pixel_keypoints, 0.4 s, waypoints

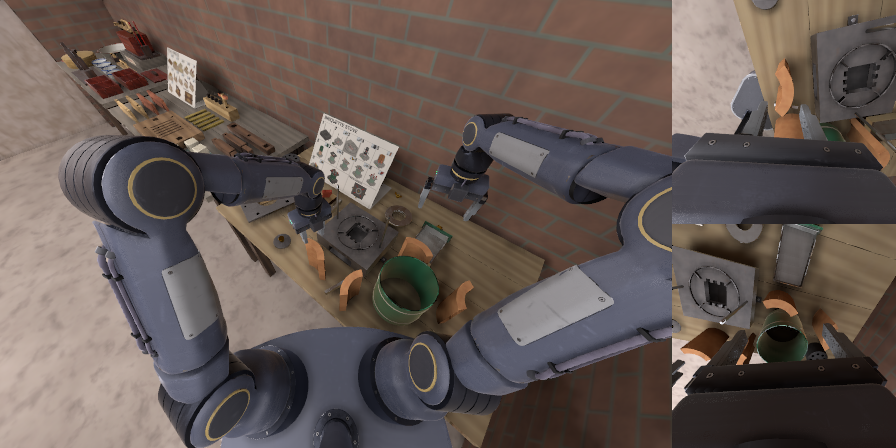R 294 -40 610, 0 60 80, 93 30 -23, 110. L -70 34 688, 0 60 80, 84 -43 33, 46. Base. Camera 1592, 0 -60 -80

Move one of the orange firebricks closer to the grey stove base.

R630436541587472538635495531 L477489551488517544471531544 B500500500
